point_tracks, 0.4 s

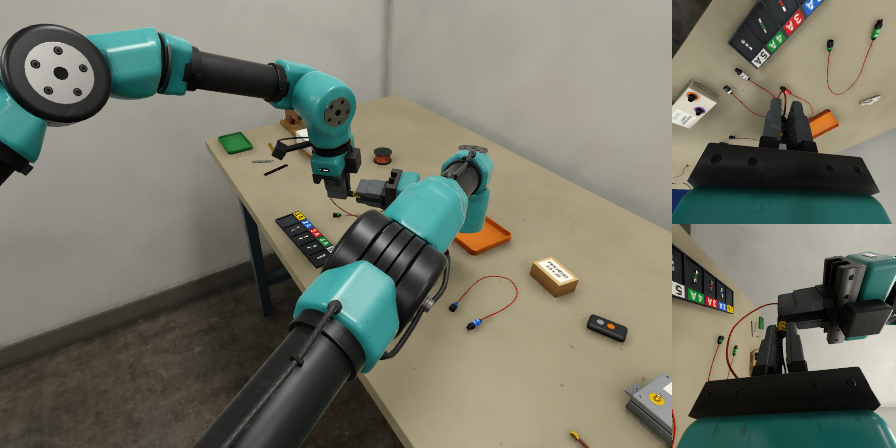R 55 -63 851, -93 -18 31, -12 -66 -74, 9. L 6 -68 853, 13 69 71, 33 -71 63, 11. Camera 600, -4 -81 -59
0: (424.6, 200.7, 0.814)
1: (363.8, 195.8, 0.862)
2: (362.8, 185.2, 0.841)
10: (329.6, 136.9, 0.768)
11: (340.4, 182.9, 0.863)
12: (335.3, 193.2, 0.843)

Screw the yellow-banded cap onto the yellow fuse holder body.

0: (423.9, 205.0, 0.819)
1: (361.9, 200.4, 0.856)
2: (363.7, 190.3, 0.856)
10: (329.5, 136.9, 0.768)
11: (339.5, 184.7, 0.859)
12: (336.2, 191.4, 0.847)
